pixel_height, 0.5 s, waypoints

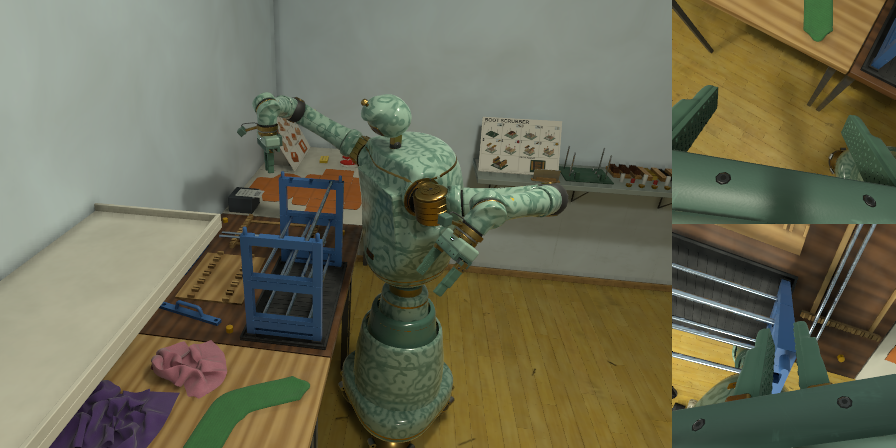R -215 622 1624, 1 100 0, -39 0 92, 19. L 236 662 1014, -59 78 -22, -17 15 97, 110. Base. Camera 1004, 1 46 89, 100 -2 0

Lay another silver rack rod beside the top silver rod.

R268203204501542500500 L430278343500500500500 B500500500
